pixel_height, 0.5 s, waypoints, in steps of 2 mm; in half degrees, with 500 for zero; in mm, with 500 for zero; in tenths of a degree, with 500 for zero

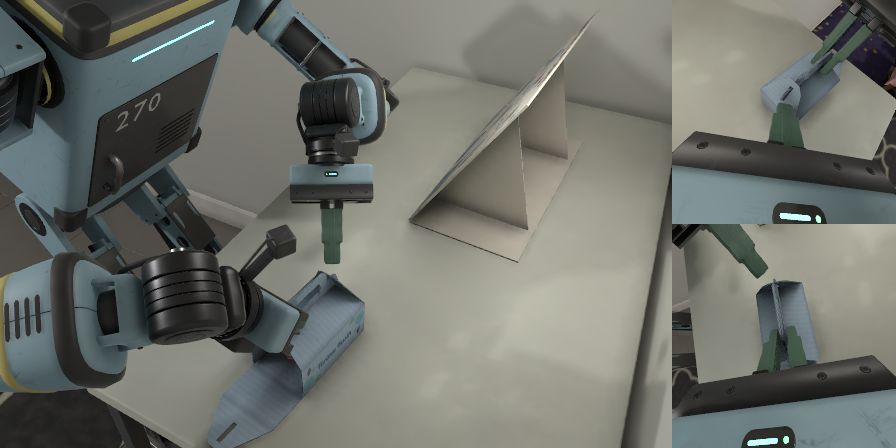R -55 531 462, 39 74 55, 81 1 -59, 11. L -6 524 562, 1 70 -71, -100 0 -1, 0. Base. Camera 1443, 0 64 77, 100 0 0

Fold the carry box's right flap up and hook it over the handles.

R269318467500500499508 L335244475500539500516 B500500500
